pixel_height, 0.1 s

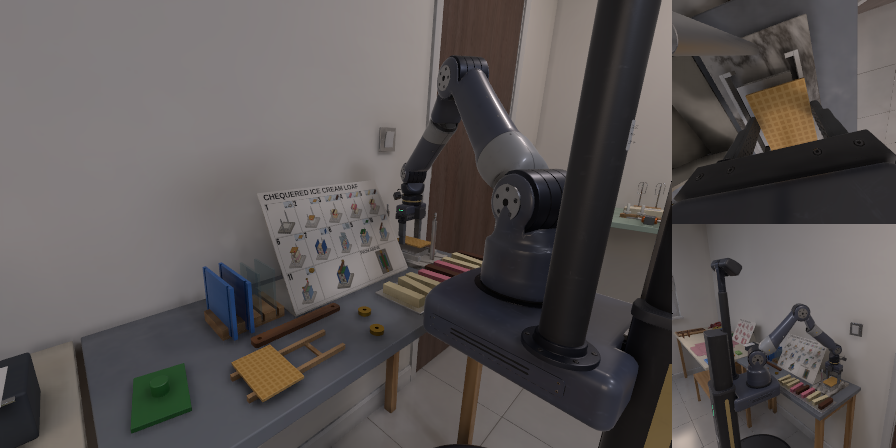R 256 323 1049, 0 100 0, 75 0 67, 74. Base. Camera 385, 0 25 97, 100 0 0

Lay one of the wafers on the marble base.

R405240052500500500499 B500500500
